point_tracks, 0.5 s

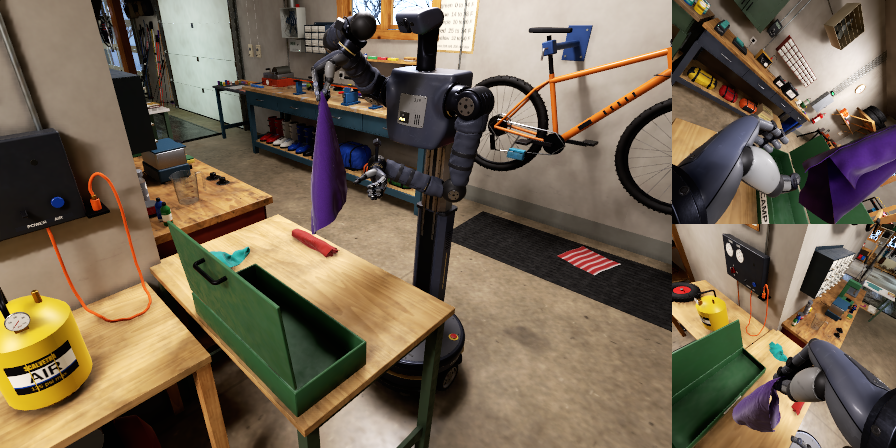R -42 -372 1182, -10 98 15, -88 -16 46, 0, tips 16 42 125, 23 52 126, 4 49 125, -13 47 122, -28 49 109. L 95 -134 1393, -71 38 -59, -70 -36 62, 48, tips 15 -16 125, 21 -78 125, 4 -78 125, -13 -79 122, -28 -80 109. Base. Camera 926, -2 -89 -46
0: (324.5, 53.0, 1.164)
1: (323.6, 96.0, 1.178)
2: (317.8, 95.9, 1.187)
3: (0.016, 0.042, 0.125)
4: (0.023, 0.052, 0.126)
5: (0.004, 0.049, 0.125)
6: (-0.013, 0.047, 0.122)
7: (-0.028, 0.049, 0.109)
10: (384.8, 173.4, 1.464)
11: (355.3, 181.3, 1.414)
12: (369.9, 187.2, 1.373)
13: (0.015, -0.016, 0.125)
14: (0.021, -0.078, 0.125)
15: (0.004, -0.078, 0.125)
16: (-0.013, -0.079, 0.122)
17: (-0.028, -0.080, 0.109)
base: (0.000, 0.000, 0.000)

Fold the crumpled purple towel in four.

0: (324.6, 52.9, 1.164)
1: (323.7, 95.9, 1.178)
2: (317.8, 95.8, 1.187)
3: (0.019, 0.075, 0.108)
4: (0.019, 0.032, 0.117)
5: (0.005, 0.041, 0.121)
6: (-0.013, 0.048, 0.122)
14: (0.021, -0.079, 0.125)
17: (-0.028, -0.081, 0.110)
